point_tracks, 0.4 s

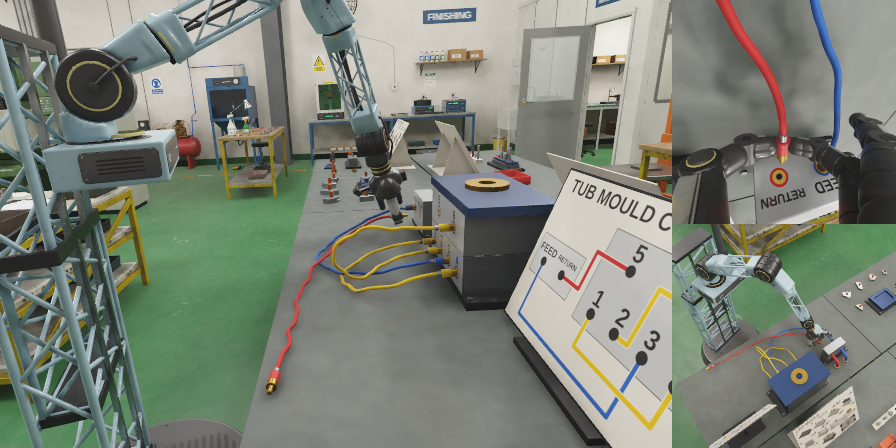R 193 -23 1359, 32 77 55, -9 -55 83, 9, tips 0 -19 156, 30 94 177, 0 14 160, -30 94 177. Camera 457, -5 -95 -30
0: (385.6, 185.1, 1.293)
1: (396.2, 218.3, 1.346)
2: (394.2, 213.4, 1.371)
3: (0.000, -0.019, 0.156)
4: (0.030, 0.094, 0.177)
5: (0.000, 0.014, 0.160)
6: (-0.030, 0.094, 0.177)

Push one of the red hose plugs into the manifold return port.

0: (389.4, 183.8, 1.292)
1: (399.6, 216.3, 1.349)
2: (398.3, 213.0, 1.365)
3: (0.000, 0.002, 0.143)
5: (0.000, -0.020, 0.135)
